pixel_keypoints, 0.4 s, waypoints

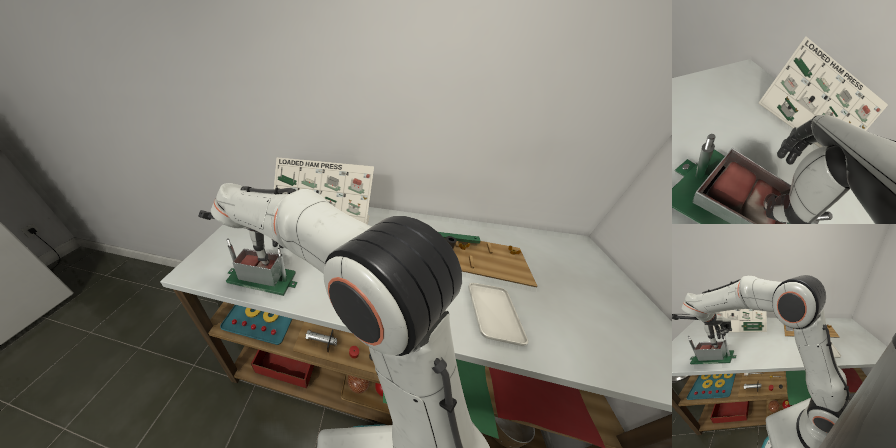R -211 89 776, -1 81 58, 25 -56 79, 65, tips 23 23 176, 34 109 178, 9 109 178, -14 57 94, -31 56 85. Base. Camera 625, 0 -81 -59

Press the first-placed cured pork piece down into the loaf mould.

R431488487430548483443521494t500496501i500500500m500502500r500499500l500500500 B500500500
